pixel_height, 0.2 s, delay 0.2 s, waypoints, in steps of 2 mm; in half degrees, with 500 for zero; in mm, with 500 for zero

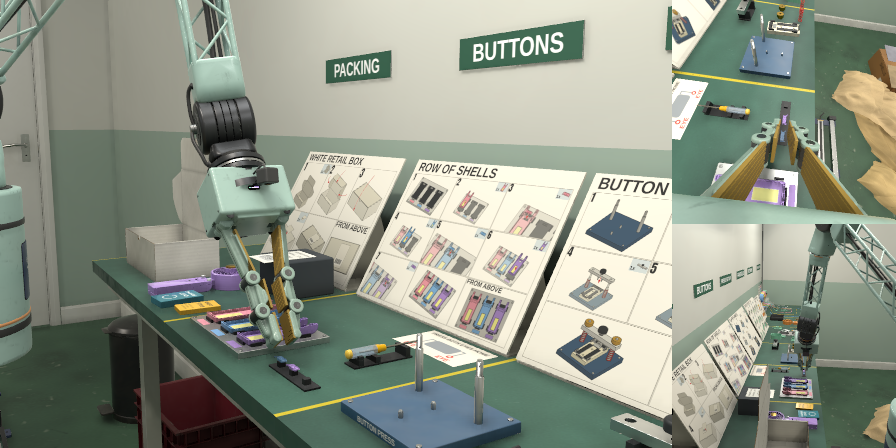R -78 283 930, 29 82 -49, -87 0 -50, 16. Camera 1142, 0 15 99, 100 0 0

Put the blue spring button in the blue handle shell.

R280340420
